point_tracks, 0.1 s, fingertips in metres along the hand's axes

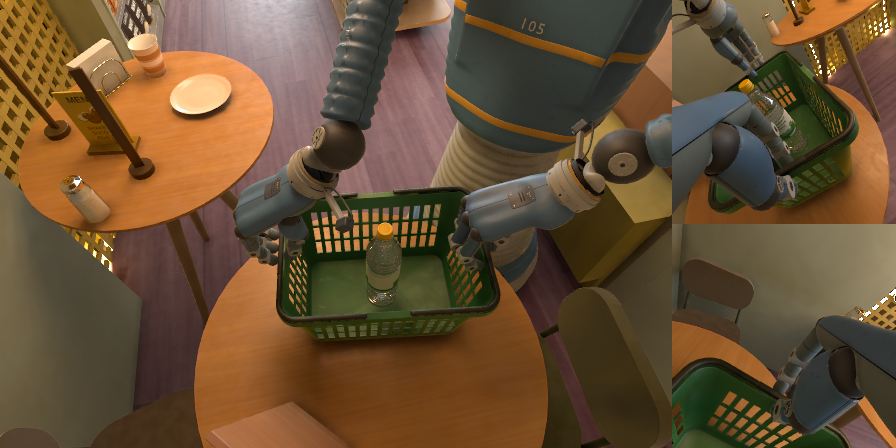R -118 60 872, 6 55 83, -100 7 3, 11, tips 26 54 198, 37 91 200, 7 92 199, -22 89 194. L 303 40 871, 6 56 83, 100 -6 -3, 14, tips 26 -54 198, 37 -93 200, 7 -93 200, -22 -91 195. Camera 994, -7 -56 -83
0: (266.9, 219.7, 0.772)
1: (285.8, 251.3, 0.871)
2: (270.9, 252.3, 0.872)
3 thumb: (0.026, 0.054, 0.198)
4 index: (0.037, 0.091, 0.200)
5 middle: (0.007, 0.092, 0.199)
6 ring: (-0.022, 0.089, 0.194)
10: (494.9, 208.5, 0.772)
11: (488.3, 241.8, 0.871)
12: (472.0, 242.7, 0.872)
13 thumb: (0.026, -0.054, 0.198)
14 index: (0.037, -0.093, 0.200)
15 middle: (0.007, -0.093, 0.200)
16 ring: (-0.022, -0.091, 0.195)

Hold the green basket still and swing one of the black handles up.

0: (266.1, 218.9, 0.770)
1: (282.5, 250.8, 0.869)
2: (272.9, 251.5, 0.870)
3 thumb: (0.026, 0.060, 0.197)
4 index: (0.036, 0.089, 0.199)
5 middle: (0.007, 0.091, 0.199)
6 ring: (-0.022, 0.088, 0.194)
10: (494.9, 208.8, 0.772)
11: (485.1, 242.1, 0.871)
12: (475.4, 242.7, 0.872)
13 thumb: (0.027, -0.059, 0.197)
14 index: (0.037, -0.092, 0.199)
15 middle: (0.007, -0.091, 0.200)
16 ring: (-0.022, -0.090, 0.193)
